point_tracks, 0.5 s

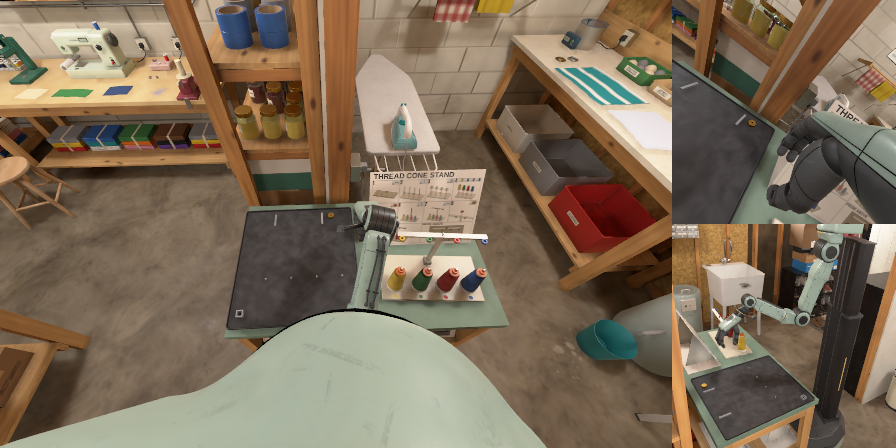R 84 19 917, -2 56 83, -1 -83 56, 48, tips 19 23 149, 30 89 150, 8 90 150, -13 48 80. Base. Head 12 54. Camera 1747, 0 -58 -81
0: (363.0, 207.2, 0.818)
1: (360.0, 236.8, 0.898)
2: (358.7, 220.4, 0.937)
3: (0.019, 0.023, 0.149)
4: (0.030, 0.089, 0.150)
5: (0.008, 0.090, 0.150)
6: (-0.013, 0.048, 0.080)
base: (0.000, 0.000, 0.000)
head: (0.201, 0.949)

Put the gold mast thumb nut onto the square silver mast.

0: (340.8, 194.1, 0.907)
1: (340.4, 222.2, 0.986)
2: (339.3, 208.1, 1.024)
3: (0.019, 0.024, 0.149)
4: (0.031, 0.089, 0.150)
5: (0.008, 0.089, 0.150)
